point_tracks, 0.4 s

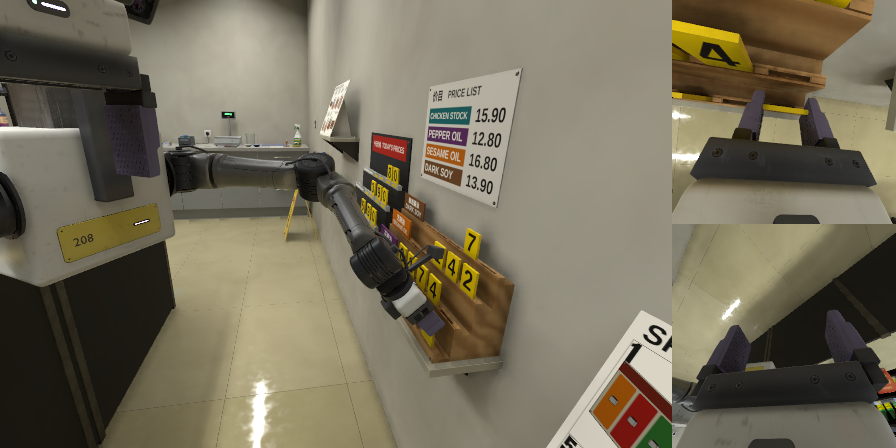R -176 -35 202, -2 95 31, -38 28 -88, 94. L 184 189 641, 64 68 34, 17 31 -94, 45. Base. Camera 454, 2 -95 -31
0: (-0.8, -64.9, 0.165)
1: (140.5, 158.3, 0.252)
2: (-78.0, 183.2, 0.152)
10: (391.7, 279.7, 0.600)
11: (433.8, 326.7, 0.610)
12: (419.5, 307.8, 0.672)
base: (0.000, 0.000, 0.000)

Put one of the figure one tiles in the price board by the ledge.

10: (392.2, 273.5, 0.596)
11: (433.4, 319.3, 0.611)
12: (421.2, 303.6, 0.663)
